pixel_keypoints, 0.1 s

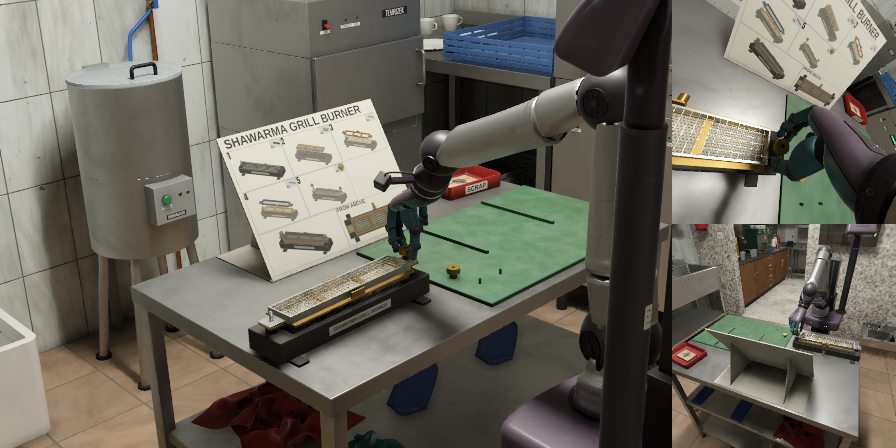R 130 45 1706, 6 94 35, -41 -29 86, 31, tips 15 23 124, 24 70 126, 6 70 125, -10 40 66, -21 39 60. Base. Camera 751, -5 -93 -36

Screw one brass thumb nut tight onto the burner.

R568442500579537504558528498t500500500i500501500m500500500r500500500l500500500 B500500500
